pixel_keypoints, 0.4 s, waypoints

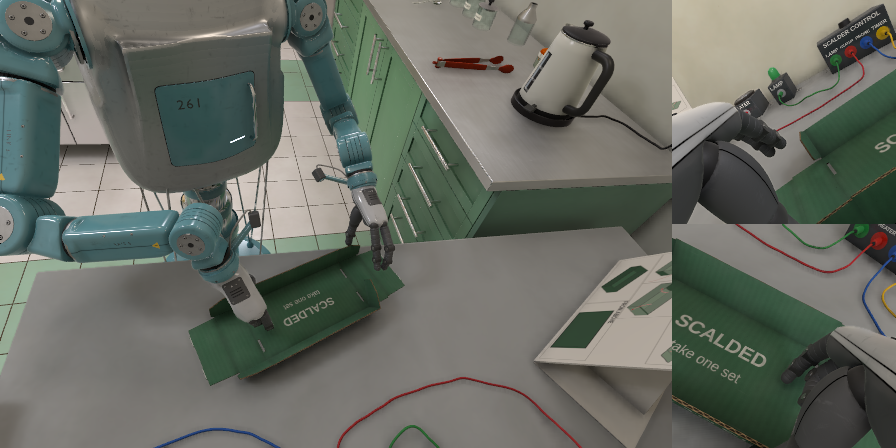R -148 158 736, 2 34 94, 45 84 -31, 46, tips 15 5 121, 17 89 125, 6 44 73. L 61 60 817, -11 91 40, -54 -39 75, 96, tips 16 11 123, 21 -101 126, 5 -104 126. Base. Camera 695, 14 -66 -74

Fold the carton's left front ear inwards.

R409611517417602513428643519t500502500i499501500m500500499 L539495461515555464549595459t500501500i500496498m500498499 B500500500
